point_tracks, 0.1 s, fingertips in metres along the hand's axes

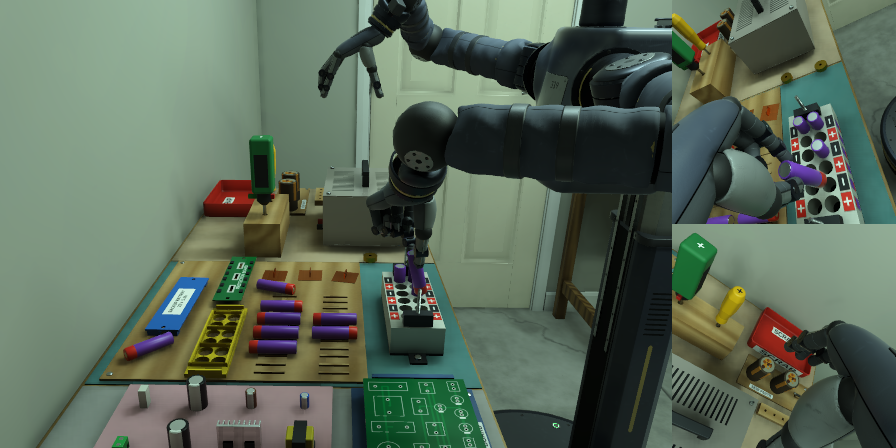R 33 -281 1157, 0 94 35, -100 -3 6, 96, tips 15 -12 123, 21 106 124, 4 106 125, -13 107 122, -28 104 102. L 109 40 750, 12 90 42, 25 38 -89, 5, tips 15 -33 124, 15 -62 126, 7 -44 67, -10 -42 60, -21 -40 55. Base. Camera 430, 1 -94 -35
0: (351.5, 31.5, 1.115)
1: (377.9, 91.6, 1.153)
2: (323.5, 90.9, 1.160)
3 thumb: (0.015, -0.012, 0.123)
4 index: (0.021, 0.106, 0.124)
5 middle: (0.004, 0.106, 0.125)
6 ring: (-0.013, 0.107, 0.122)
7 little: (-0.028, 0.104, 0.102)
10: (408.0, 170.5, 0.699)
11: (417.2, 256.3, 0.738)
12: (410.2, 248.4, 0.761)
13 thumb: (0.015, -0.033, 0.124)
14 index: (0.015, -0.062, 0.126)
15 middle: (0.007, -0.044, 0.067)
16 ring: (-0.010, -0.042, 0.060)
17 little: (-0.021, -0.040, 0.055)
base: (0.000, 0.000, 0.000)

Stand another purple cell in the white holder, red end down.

0: (351.7, 31.5, 1.115)
1: (378.1, 91.5, 1.154)
2: (323.7, 90.8, 1.161)
10: (409.1, 177.6, 0.704)
11: (417.8, 261.6, 0.745)
12: (412.2, 255.3, 0.763)
13 thumb: (0.016, -0.038, 0.123)
14 index: (0.016, -0.057, 0.125)
17 little: (-0.021, -0.041, 0.054)
